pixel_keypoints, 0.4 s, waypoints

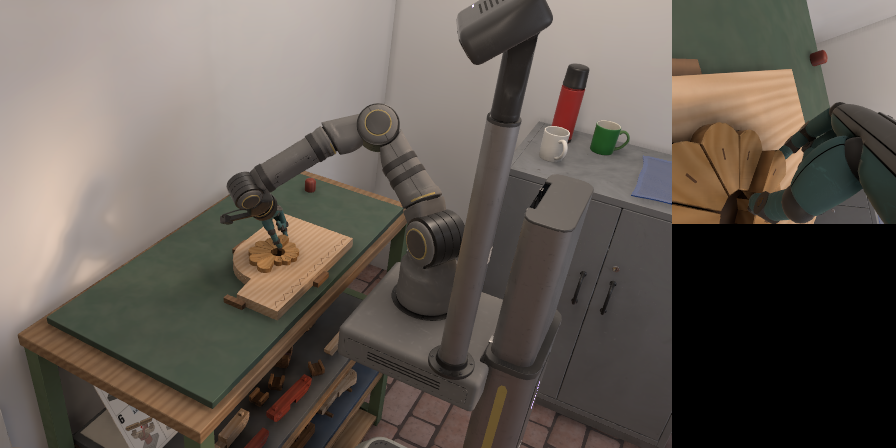R -129 35 1587, 30 84 45, 19 -51 84, 25, tips 13 13 105, 12 63 106, 5 37 56. Base. Camera 948, 7 -84 -53

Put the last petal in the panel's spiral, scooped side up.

R428461503444531507447520499t499505499i501494499m500500501 B500500500
